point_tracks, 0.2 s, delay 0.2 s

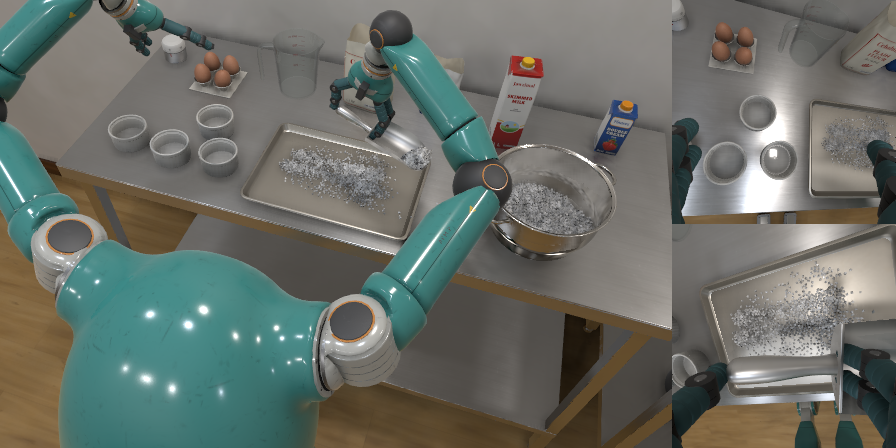R 41 -219 1152, -22 44 87, 84 54 -6, 83, tips 0 -51 145, 12 49 147, -12 49 147. L -323 -359 1129, 33 18 93, 93 9 -35, 126, tips 0 75 145, 12 -74 147, -12 -74 147. Camera 1866, 2 -63 -78
0: (371.3, 76.9, 1.047)
1: (334.0, 102.5, 1.155)
2: (376.4, 129.2, 1.149)
3: (0.000, -0.051, 0.145)
4: (0.012, 0.049, 0.147)
5: (-0.012, 0.049, 0.147)
10: (134.2, 12.6, 1.018)
11: (204.9, 43.3, 1.103)
12: (144.3, 44.5, 1.155)
13: (0.000, 0.075, 0.145)
14: (0.012, -0.074, 0.147)
15: (-0.012, -0.074, 0.147)

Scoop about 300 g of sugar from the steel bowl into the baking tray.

0: (346.9, 94.5, 1.082)
1: (308.0, 111.6, 1.182)
2: (340.8, 138.4, 1.190)
3: (0.000, -0.012, 0.138)
4: (0.012, 0.018, 0.143)
5: (-0.012, 0.018, 0.143)
10: (134.0, 12.6, 1.018)
11: (204.8, 43.3, 1.103)
12: (144.2, 44.5, 1.155)
